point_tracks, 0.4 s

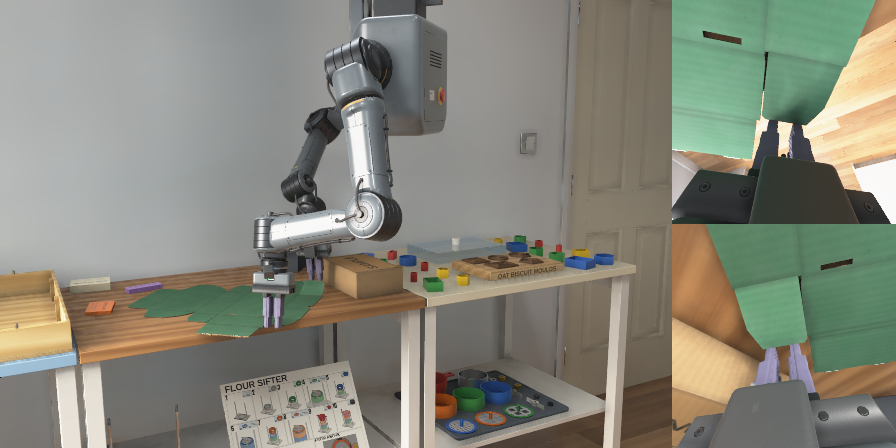R -60 157 1997, 6 95 32, -97 -2 24, 15. L -153 241 1634, -2 100 1, 97 2 -25, 16. Base. Camera 515, -2 -99 -16
0: (312.3, 237.9, 1.959)
1: (320.8, 275.9, 1.992)
2: (309.4, 275.4, 2.001)
10: (273.4, 272.4, 1.633)
11: (279.3, 321.9, 1.630)
12: (265.3, 321.0, 1.638)
base: (0.000, 0.000, 0.000)

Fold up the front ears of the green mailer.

0: (308.0, 231.0, 1.918)
1: (315.5, 271.4, 1.939)
2: (303.7, 270.9, 1.948)
10: (272.9, 273.5, 1.630)
11: (279.1, 322.9, 1.629)
12: (265.1, 322.0, 1.638)
